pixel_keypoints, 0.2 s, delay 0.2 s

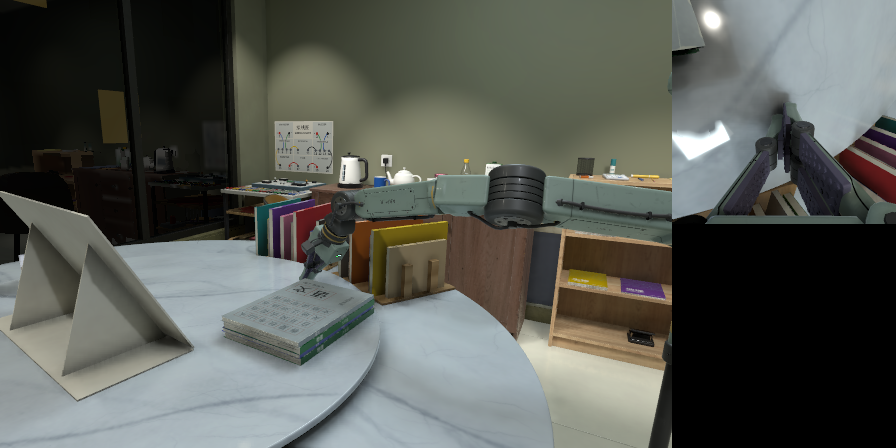R -69 135 1103, -42 73 55, -60 -67 44, 0. Base. Camera 379, 1 -98 -21

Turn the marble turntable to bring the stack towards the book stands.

R489529511473580510468572510 B500500500
